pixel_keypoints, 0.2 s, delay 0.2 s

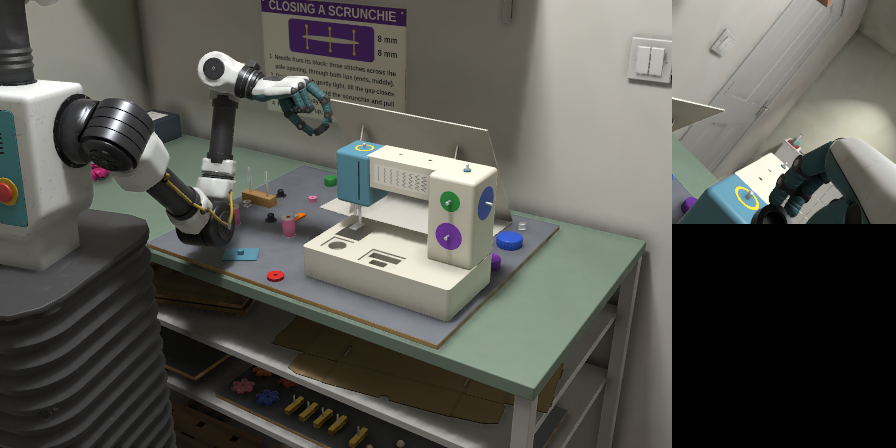R -37 -200 1537, 58 80 17, 77 -46 -45, 28, tips 16 24 124, 23 67 126, 6 67 125, -10 43 56, -22 42 50. Base. Camera 1570, -2 -91 -42

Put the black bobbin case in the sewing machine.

R445274497474356494486342498t501509498i499495499m501495498r500500500l501499501 B500500500
